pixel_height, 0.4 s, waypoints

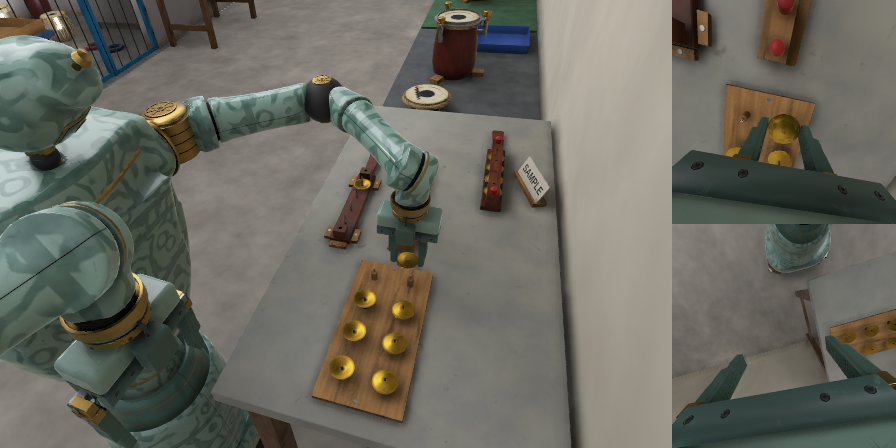R -224 441 234, 0 100 0, 38 0 93, 110. L 97 639 590, 1 100 0, 95 -1 -32, 43. Base. Camera 713, -5 68 74, 100 7 0

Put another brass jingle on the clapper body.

R160382272500500500500 L390219088500500501490 B500500500
